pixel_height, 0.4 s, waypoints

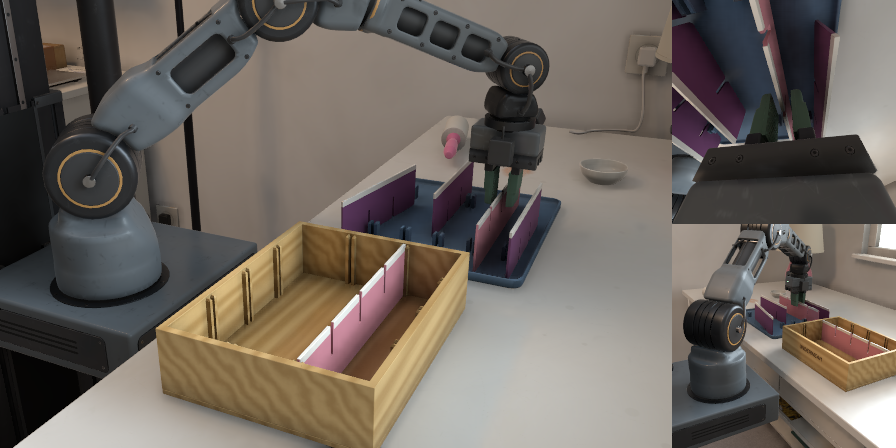R 243 369 993, -1 100 0, 91 1 -42, 20. Base. Camera 440, 0 39 92, 100 0 0

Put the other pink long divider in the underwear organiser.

R501194069500500500500 B500500500
